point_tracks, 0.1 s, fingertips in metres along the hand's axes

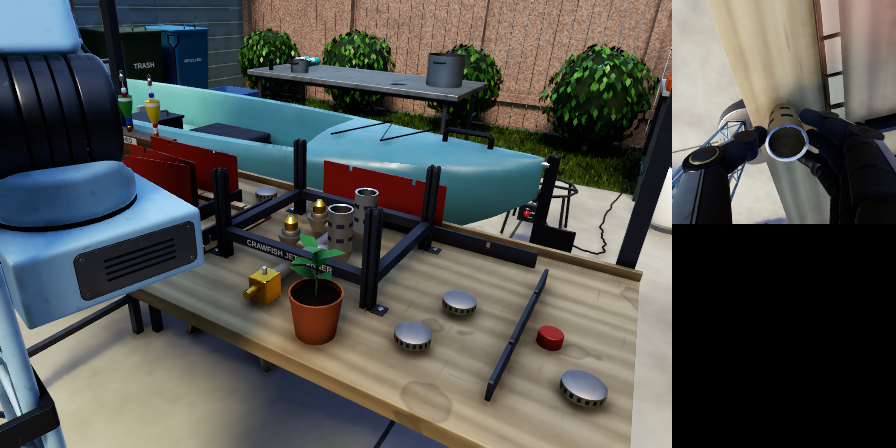R -517 -14 1074, 0 89 45, 74 -30 60, 48, tips 0 -34 175, 30 28 177, 0 38 178, -30 29 177. Base. Camera 544, 3 -91 -42
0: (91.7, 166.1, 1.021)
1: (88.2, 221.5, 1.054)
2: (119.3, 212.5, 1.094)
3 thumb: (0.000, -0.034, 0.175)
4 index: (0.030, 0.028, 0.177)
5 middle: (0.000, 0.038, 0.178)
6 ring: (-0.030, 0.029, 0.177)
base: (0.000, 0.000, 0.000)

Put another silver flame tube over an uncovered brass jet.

0: (92.0, 166.3, 1.021)
1: (91.9, 220.6, 1.059)
2: (116.2, 213.6, 1.091)
3 thumb: (0.000, -0.023, 0.173)
4 index: (0.030, 0.025, 0.177)
5 middle: (0.000, 0.023, 0.175)
6 ring: (-0.030, 0.026, 0.176)
